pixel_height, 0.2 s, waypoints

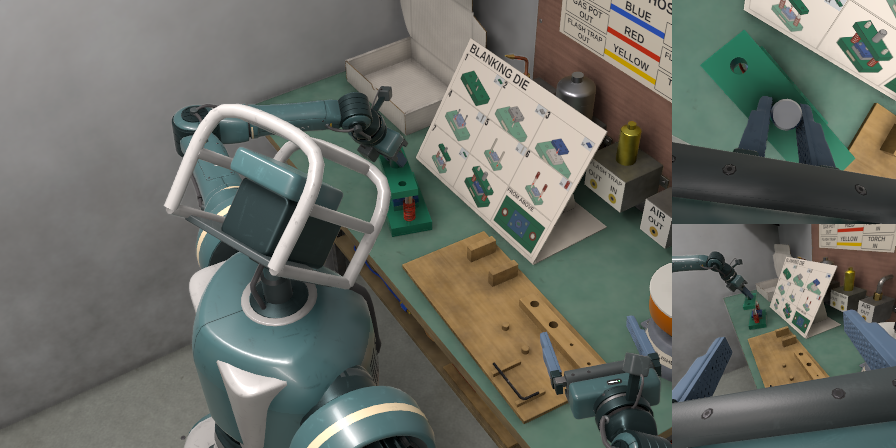R 268 940 765, -8 7 99, 99 -10 8, 110. L 23 1119 1418, 35 86 37, 72 0 -69, 25. Base. Camera 1275, -6 67 74, 100 9 0

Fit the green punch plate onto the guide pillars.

R588335336500500500500 L397153160501500500475 B500500500
